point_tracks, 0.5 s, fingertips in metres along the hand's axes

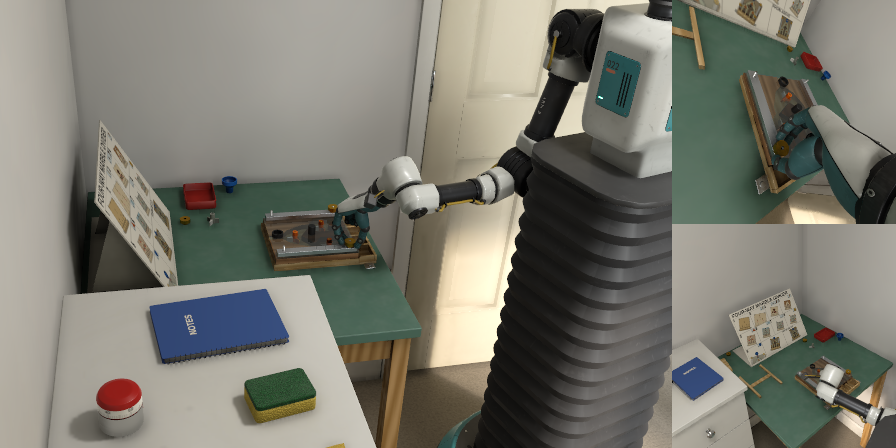R 33 39 1811, -6 87 49, -85 -30 43, 23, tips 15 27 124, 23 65 125, 6 65 125, -10 40 66, -22 39 59. Base. Camera 978, 6 -87 -49
0: (353.1, 194.2, 1.752)
1: (357.1, 242.5, 1.802)
2: (341.3, 236.7, 1.820)
3 thumb: (0.015, 0.027, 0.124)
4 index: (0.023, 0.065, 0.125)
5 middle: (0.006, 0.065, 0.125)
6 ring: (-0.010, 0.040, 0.066)
7 little: (-0.022, 0.039, 0.059)
base: (0.000, 0.000, 0.000)

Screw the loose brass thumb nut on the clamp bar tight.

0: (353.1, 194.2, 1.752)
1: (353.3, 241.1, 1.806)
2: (345.0, 238.1, 1.816)
3 thumb: (0.018, 0.060, 0.112)
4 index: (0.021, 0.047, 0.119)
5 middle: (0.005, 0.046, 0.117)
6 ring: (-0.010, 0.040, 0.062)
7 little: (-0.020, 0.039, 0.055)
